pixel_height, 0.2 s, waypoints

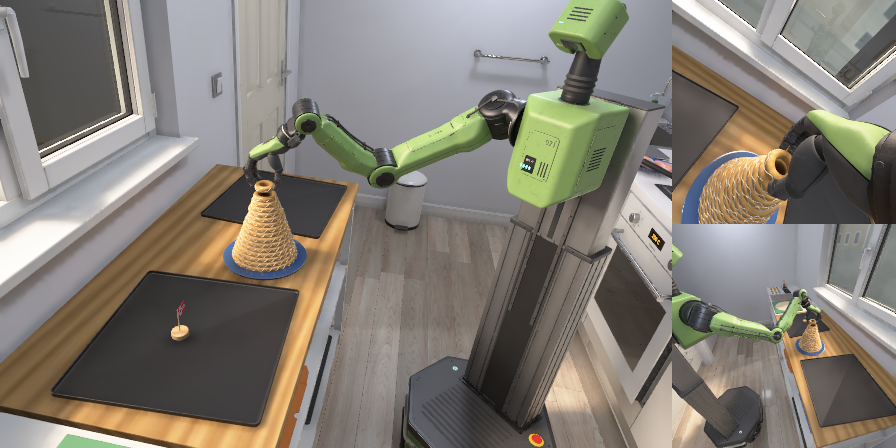R -154 520 1105, -1 100 1, -97 -1 25, 46, tips 16 14 124, 21 75 125, 4 75 125, -13 70 122. Base. Camera 758, 4 49 87, 100 -7 0

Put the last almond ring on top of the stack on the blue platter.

R263186225500503500486t500510499i500495499m500495499r500500500 B500500500
